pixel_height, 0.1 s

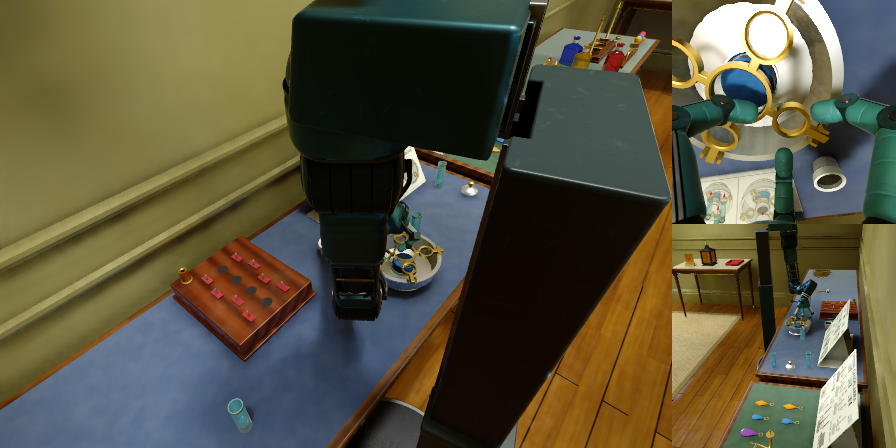R 104 699 688, 1 100 0, -100 1 -7, 53, tips 0 -34 140, 30 18 140, -30 17 139. Base. Camera 788, -3 66 75, 100 4 0

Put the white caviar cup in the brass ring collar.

R387243115500500500499t500500500i501500500m499500500
